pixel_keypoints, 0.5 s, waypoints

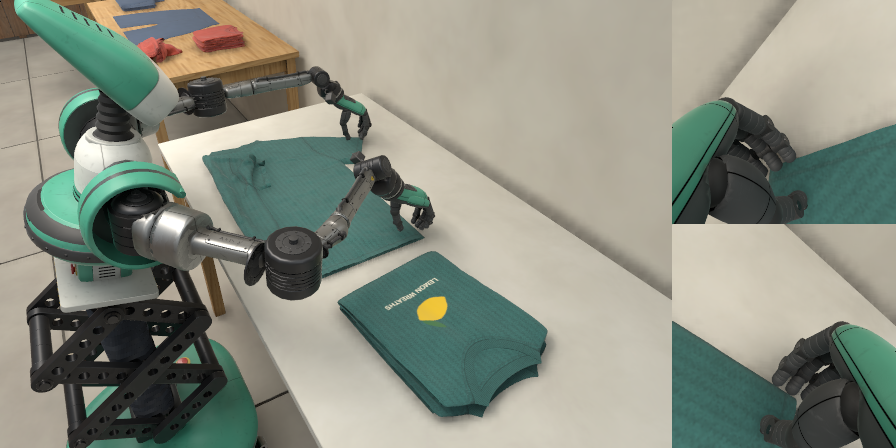R 175 -2 1254, 6 79 61, 88 -33 33, 27, tips 15 26 125, 21 68 125, 4 67 125, -13 68 122, -27 70 109. L 60 -280 1634, 2 80 61, -99 11 -11, 26, tips 15 -26 124, 21 -67 125, 4 -68 125, -12 -67 122, -28 -70 109. Base. Camera 793, -4 -80 -60

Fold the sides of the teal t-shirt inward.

R572446509t500500500i500501500m500501500r500500500l500500500 L518322507513375507524373506t500501500i500500500m500500500l500501500 B500500500
